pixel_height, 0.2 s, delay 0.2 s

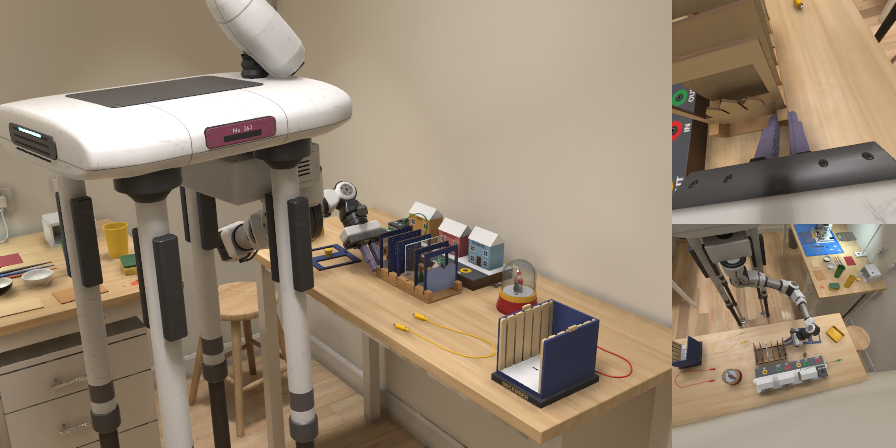R 86 758 1845, 38 71 -59, -84 0 -54, 13. Base. Camera 787, -1 33 95, 100 3 0

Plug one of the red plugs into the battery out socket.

R364266030500500500487 B500500500
